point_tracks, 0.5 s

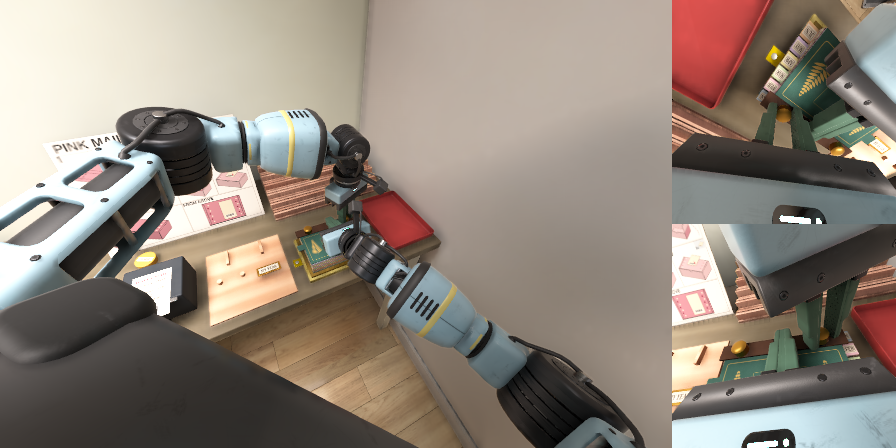R -16 -6 611, -40 -37 84, 90 -33 29, 0. L 27 -22 623, 0 68 73, -66 55 -51, 21. Base. Head 22 47. Camera 515, 0 -68 -73
0: (349.4, 239.7, 0.510)
1: (325.9, 222.0, 0.608)
2: (332.6, 219.6, 0.614)
10: (346.3, 179.7, 0.535)
11: (339.9, 219.1, 0.613)
12: (349.3, 211.3, 0.634)
base: (0.000, 0.000, 0.000)
head: (0.382, 0.820)

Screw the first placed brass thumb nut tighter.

0: (349.8, 245.5, 0.531)
1: (328.3, 230.5, 0.633)
2: (334.7, 228.2, 0.639)
10: (344.8, 186.7, 0.553)
11: (340.5, 222.3, 0.635)
12: (345.1, 218.5, 0.645)
head: (0.380, 0.820)
